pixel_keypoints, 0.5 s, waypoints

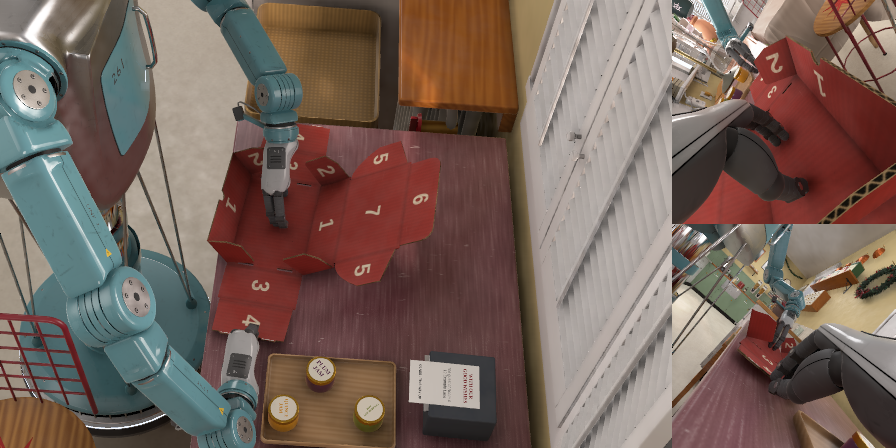R -155 207 1605, 4 -3 100, 16 -99 -3, 0, tips 16 40 125, 21 53 126, 4 52 126. L -105 -36 1793, 11 61 79, 7 -79 60, 58, tips 14 -13 124, 21 -85 125, 4 -87 126. Base. Camera 2224, 6 -58 -81

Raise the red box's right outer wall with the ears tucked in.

R402683510410678509413656509t500509497i500494498m500495499 L434410504447446505442498503t502504500i500498500m500500500
